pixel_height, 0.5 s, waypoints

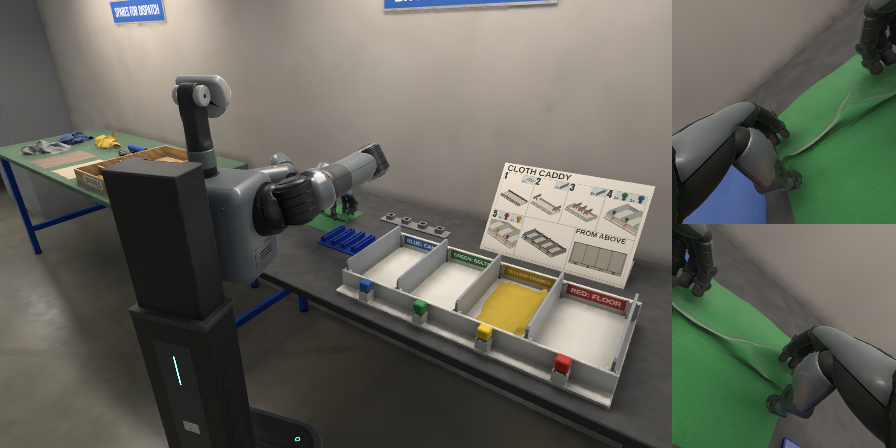R -8 693 1568, 0 100 0, 62 0 78, 52, tips 17 12 123, 27 81 124, 6 81 124, -16 81 121. L -149 694 1688, 0 100 0, -63 0 -77, 52, tips 17 -13 123, 27 -81 125, 6 -80 124, -16 -81 121. Base. Camera 728, -2 43 90, 100 4 0

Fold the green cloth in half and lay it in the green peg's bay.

R340217017500500500500t500500500i500500500m500500500r500500500 L306206016500500500499t500500500i500500501m500499500r500500500 B500500500
